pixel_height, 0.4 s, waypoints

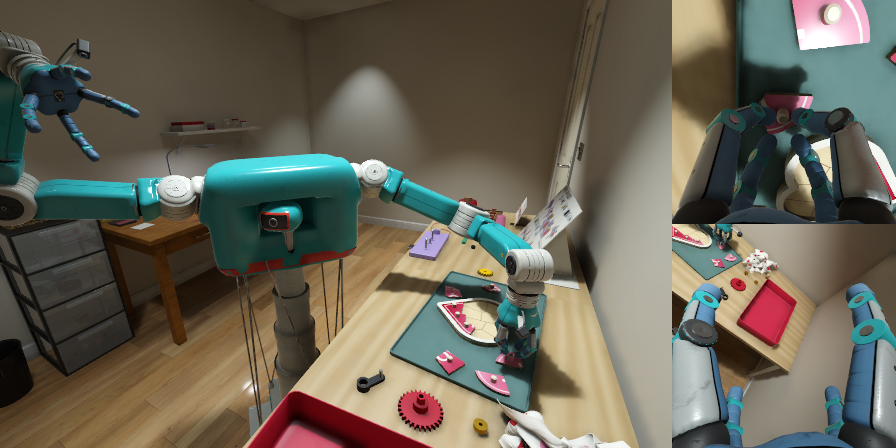R -403 -9 531, 77 53 -36, -49 12 -87, 126, tips 0 -73 123, 72 0 123, 0 72 123, -72 0 123. L 390 524 582, 0 100 1, -95 0 -32, 24, tips 0 19 123, 19 0 123, 0 -19 123, -18 0 123. Base. Camera 570, -1 33 94, 100 4 0

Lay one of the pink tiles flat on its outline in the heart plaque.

R087118579500501500500 L510353028499500500484t500492500i492500500m500509500r509500500 B500500500
